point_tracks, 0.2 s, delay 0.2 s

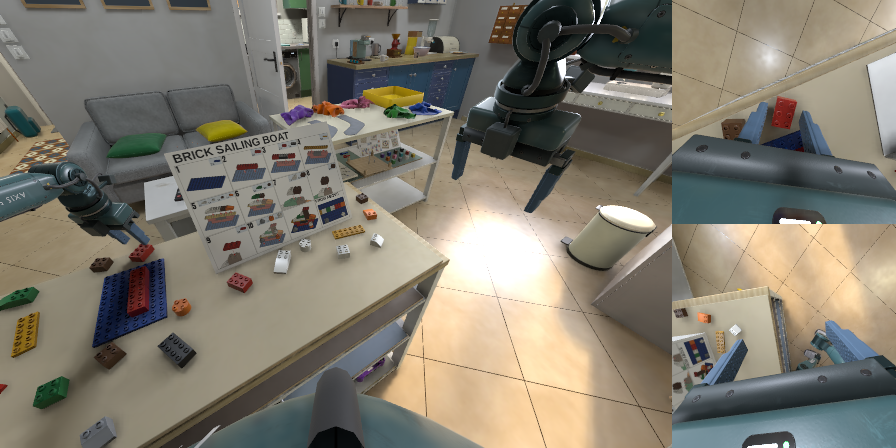R 252 -62 389, 17 66 73, 60 52 -61, 110. L -528 40 631, 2 61 79, 100 4 -5, 45. Base. Head 0 40. Camera 504, 0 -76 -64
0: (520.7, 109.9, 0.302)
1: (454.9, 169.4, 0.429)
2: (536.1, 203.7, 0.350)
10: (95.7, 208.2, 0.536)
11: (144.6, 238.8, 0.629)
12: (120.8, 237.8, 0.633)
base: (0.000, 0.000, 0.000)
head: (0.000, 0.700)

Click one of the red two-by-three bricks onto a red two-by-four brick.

10: (102.2, 216.6, 0.550)
11: (149.1, 245.4, 0.643)
12: (125.9, 244.2, 0.647)
head: (-0.001, 0.702)
